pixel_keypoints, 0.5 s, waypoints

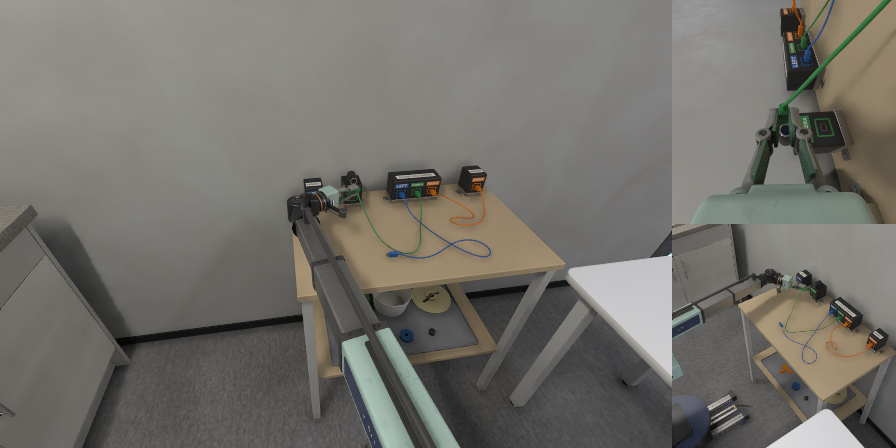R 61 -119 1123, 79 -32 52, -4 82 57, 11. Base. Camera 709, 0 -79 -61

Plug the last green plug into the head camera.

R490487559515466556516472551 B500500500
